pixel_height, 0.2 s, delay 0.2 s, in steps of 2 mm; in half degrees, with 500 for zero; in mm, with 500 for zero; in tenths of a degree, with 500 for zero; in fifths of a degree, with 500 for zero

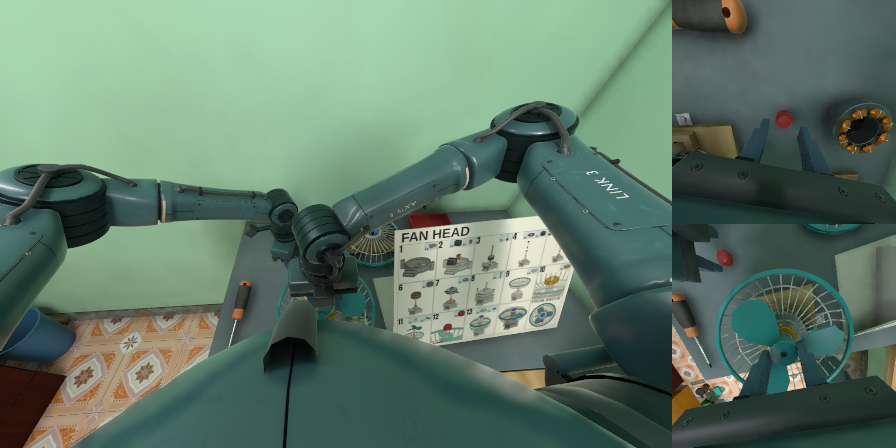R -21 433 186, 0 100 0, 100 0 7, 37. L -119 538 348, 0 100 0, 20 0 98, 40. Base. Head -8 48. Camera 1371, 0 74 67, 100 0 0

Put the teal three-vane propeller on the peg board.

R322278511500500500464 L293259416 B500500500
